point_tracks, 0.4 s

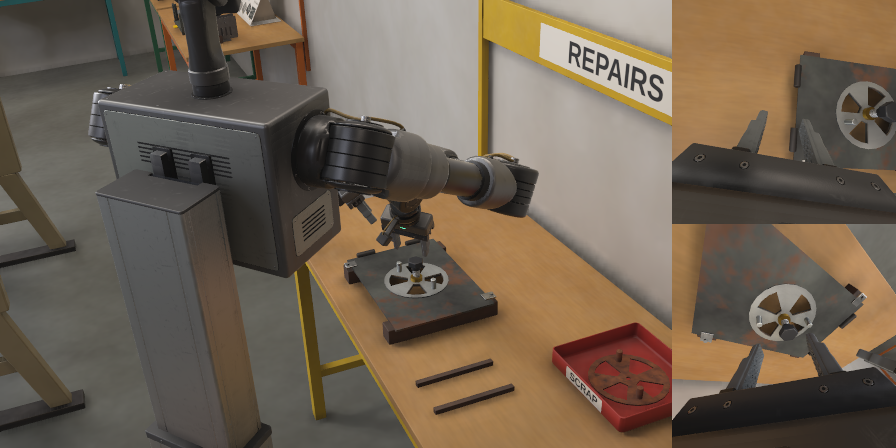R 177 54 1796, 17 60 78, -90 -23 38, 60. L 88 -26 2024, 58 66 48, 20 45 -87, 46. Base. Camera 1095, -9 -87 -48
0: (405.2, 215.0, 1.702)
1: (426.4, 250.1, 1.780)
2: (394.5, 241.8, 1.811)
10: (342.2, 182.2, 1.966)
11: (371.0, 218.8, 1.996)
12: (365.1, 207.8, 2.052)
base: (0.000, 0.000, 0.000)

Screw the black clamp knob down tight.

0: (405.5, 215.3, 1.699)
1: (426.5, 250.1, 1.779)
2: (394.6, 241.6, 1.809)
10: (342.2, 182.2, 1.967)
11: (371.0, 218.8, 1.996)
12: (365.0, 207.9, 2.053)
base: (0.000, 0.000, -0.001)
